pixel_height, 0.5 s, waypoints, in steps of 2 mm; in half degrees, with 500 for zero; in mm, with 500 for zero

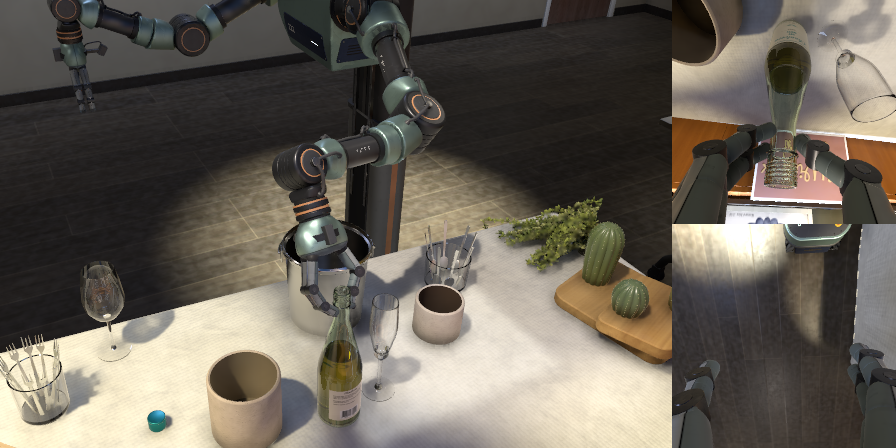R -646 672 1616, 0 100 0, 47 0 -88, 126, tips 0 -75 146, 12 74 147, -12 74 147. L 25 701 836, 30 82 -49, 85 0 53, 18, tips 0 18 145, 12 -16 146, -12 -19 146. Camera 1717, 1 55 84, 100 -3 0

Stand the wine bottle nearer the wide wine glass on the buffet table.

R081095522500500500500 L339286526500500500485t500478490i500517493m500518493
